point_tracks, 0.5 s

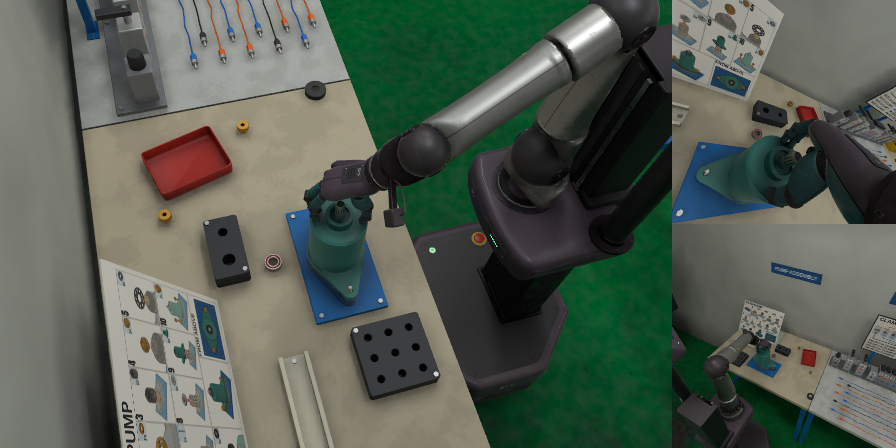R 7 -15 1143, -4 48 88, -99 -16 4, 67, tips 15 6 124, 24 87 125, 6 87 125, -10 40 66, -22 39 60. Base. Camera 2022, 4 -49 -87
0: (342.5, 177.7, 1.037)
1: (363.1, 218.3, 1.141)
2: (314.7, 210.5, 1.144)
3: (0.015, 0.006, 0.124)
4: (0.024, 0.087, 0.125)
5: (0.006, 0.087, 0.125)
6: (-0.010, 0.040, 0.066)
7: (-0.022, 0.039, 0.060)
base: (0.000, 0.000, 0.000)

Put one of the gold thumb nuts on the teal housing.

0: (331.1, 154.0, 0.989)
1: (353.8, 198.6, 1.093)
2: (303.2, 190.5, 1.096)
4: (0.024, 0.088, 0.126)
5: (0.006, 0.088, 0.125)
7: (-0.021, 0.039, 0.060)
